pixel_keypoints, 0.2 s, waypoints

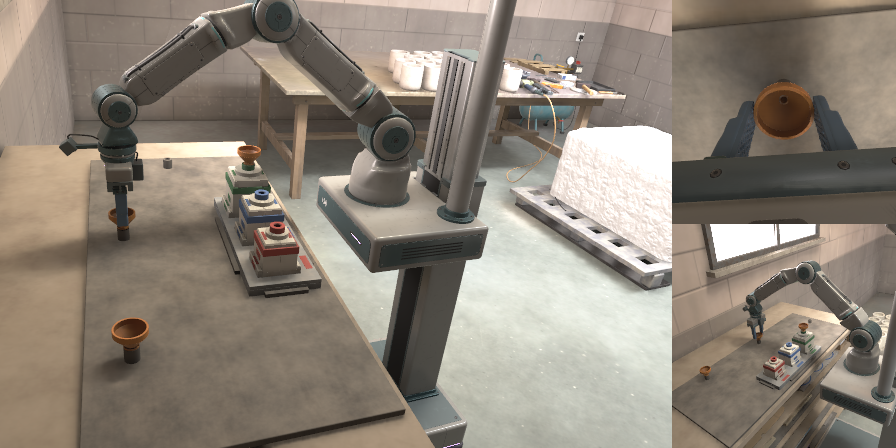R -437 -22 1145, -11 89 45, -35 -46 82, 51. Base. Camera 614, 10 -89 -45

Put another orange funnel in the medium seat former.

R283382489287476491286456487 B500500500
